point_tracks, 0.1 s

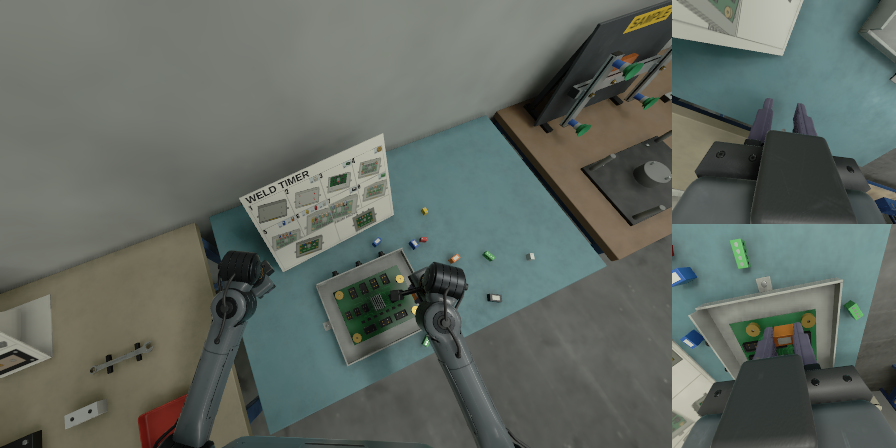R 228 196 758, 1 37 93, 40 85 -34, 27. L -203 169 769, 0 36 93, 65 71 -27, 32. Base. Camera 1714, 0 -36 -93
0: (429.5, 286.4, 0.647)
1: (411.7, 284.9, 0.766)
2: (420.1, 300.5, 0.750)
10: (251.8, 274.4, 0.657)
11: (269.1, 289.2, 0.762)
12: (258.6, 275.3, 0.776)
base: (0.000, 0.000, 0.000)

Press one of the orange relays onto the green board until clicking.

0: (408.3, 282.6, 0.650)
1: (394.5, 283.5, 0.768)
2: (400.5, 295.2, 0.756)
